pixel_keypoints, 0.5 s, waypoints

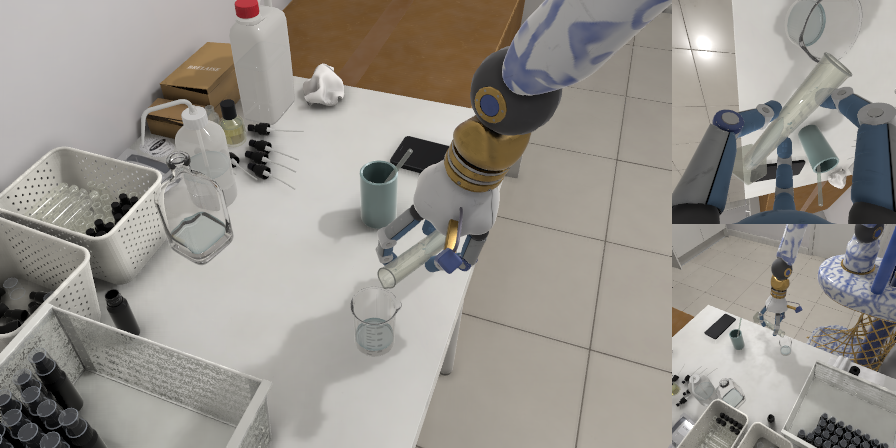R 105 35 718, -18 59 79, -70 -64 31, 47, tips 0 -11 147, 35 22 147, -36 22 147. Camera 628, -5 -71 -71

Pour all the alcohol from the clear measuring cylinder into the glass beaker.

R618455489605565502571522495t500513494i500490499m501491499
